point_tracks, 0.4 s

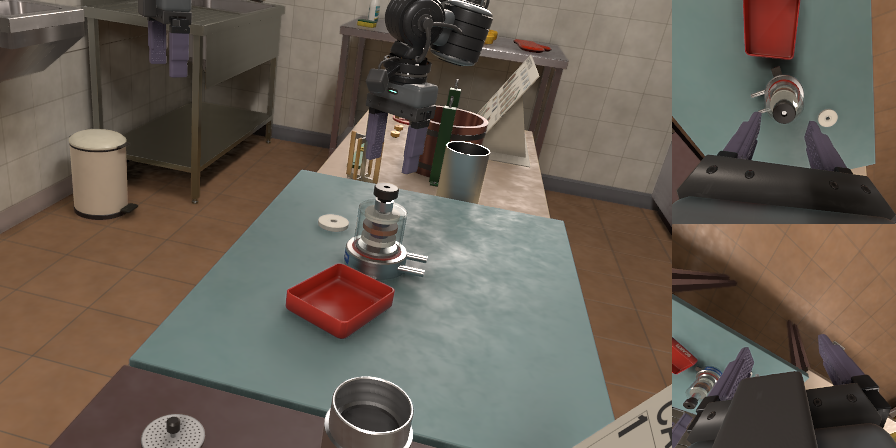R -295 -282 1062, -12 90 43, -55 -42 73, 94. L 87 -103 946, -12 90 43, -72 -37 58, 62. Camera 492, 12 -90 -43
0: (166.7, -10.6, 1.011)
1: (178.4, 69.6, 1.021)
2: (155.9, 55.0, 1.104)
10: (403.4, 80.2, 0.895)
11: (371.0, 149.0, 0.970)
12: (411.8, 165.1, 0.922)

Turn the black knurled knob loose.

0: (166.8, -8.7, 1.012)
1: (178.5, 71.4, 1.022)
2: (155.9, 56.6, 1.105)
10: (403.6, 82.2, 0.897)
11: (371.2, 150.7, 0.972)
12: (412.0, 166.8, 0.924)
